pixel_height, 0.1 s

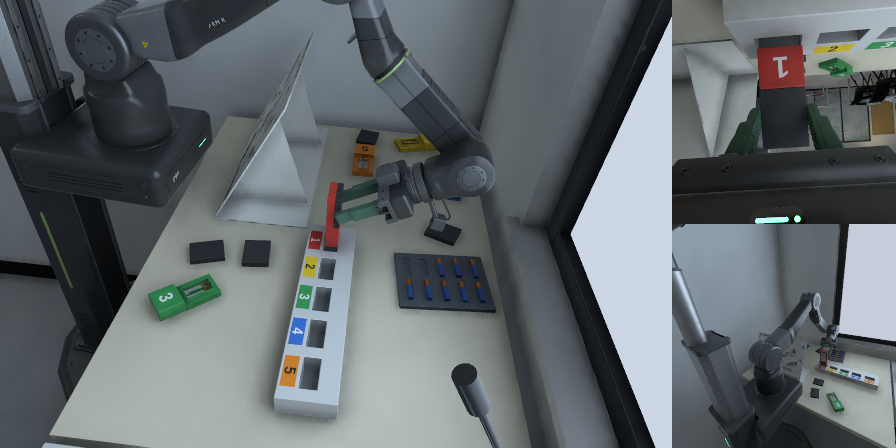R 44 546 706, -88 47 9, -9 1 -100, 49. Base. Camera 675, 3 64 77, 100 -5 0

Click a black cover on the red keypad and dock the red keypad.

R342208121500500500490 B500500500
